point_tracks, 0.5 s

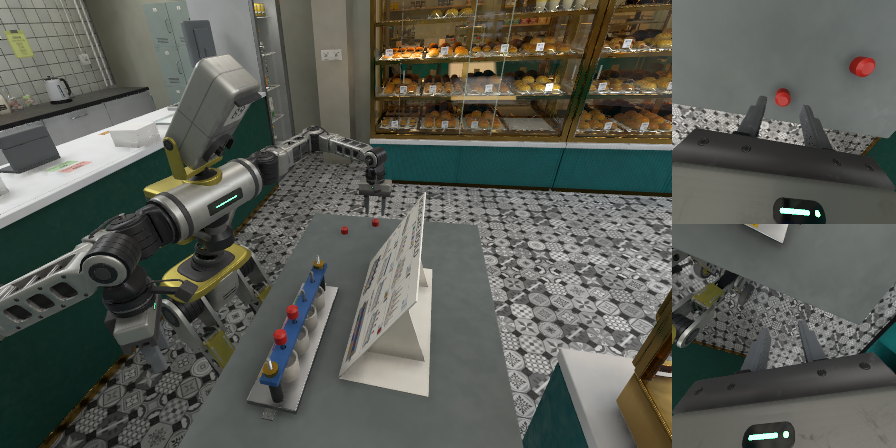R -311 229 594, 6 85 52, 36 47 -81, 39. L 145 -47 1244, 5 85 52, -96 -9 25, 47. Base. Camera 1529, -6 -85 -52
0: (134.0, 303.0, 0.532)
1: (160.2, 339.9, 0.618)
2: (158.0, 366.2, 0.570)
10: (374.4, 180.4, 1.182)
11: (365.1, 209.5, 1.253)
12: (383.2, 211.0, 1.236)
base: (0.000, 0.000, 0.000)

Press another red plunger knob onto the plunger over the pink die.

0: (134.0, 303.1, 0.532)
1: (160.2, 340.0, 0.618)
2: (158.0, 366.2, 0.570)
10: (374.6, 182.7, 1.190)
11: (365.5, 211.4, 1.261)
12: (383.5, 212.9, 1.244)
